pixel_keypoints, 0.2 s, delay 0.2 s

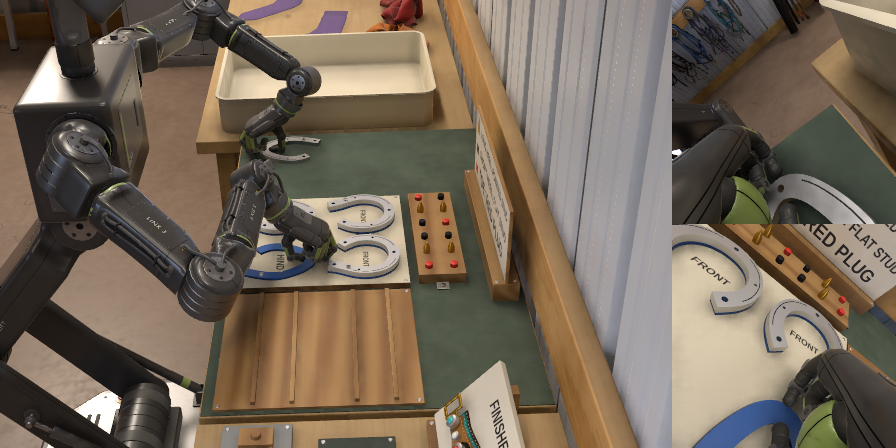R -50 77 1880, 0 84 54, 100 1 -1, 8, tips 17 30 107, 18 62 108, 6 45 63, -10 42 56, -22 41 51. L -172 -164 2290, 3 84 54, 100 -3 0, 16, tips 17 -25 106, 17 -68 107, 6 -44 74, -10 -40 66, -21 -39 59. Base. Camera 1076, -4 -84 -54

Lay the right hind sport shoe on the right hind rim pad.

R473479500466556500483556500t500496500i500504500m500500500r500500500l500500500 L424330501433397501422398501t501495501i501508500m500500499r500500500l500500500 B500500500
